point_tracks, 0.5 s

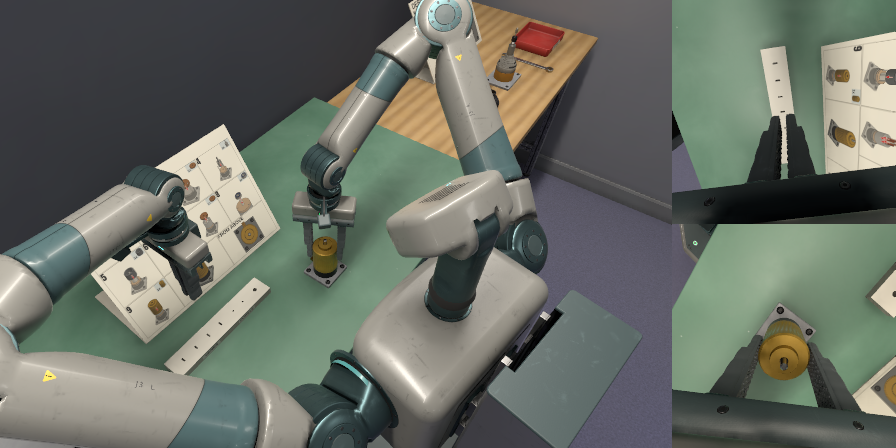R -25 63 1108, -1 67 74, -99 -10 8, 57. L -274 125 914, 0 67 74, -81 -44 39, 7. Camera 1802, 1 -67 -74
0: (323.7, 215.0, 1.019)
1: (340.8, 252.3, 1.105)
2: (307.7, 248.7, 1.112)
10: (175.6, 249.2, 0.825)
11: (185.9, 285.2, 0.919)
12: (195.9, 292.4, 0.908)

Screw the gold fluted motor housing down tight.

0: (323.4, 211.3, 1.012)
1: (344.0, 249.6, 1.097)
2: (304.2, 245.0, 1.105)
10: (175.7, 249.1, 0.825)
11: (185.7, 285.1, 0.920)
12: (196.1, 292.5, 0.908)
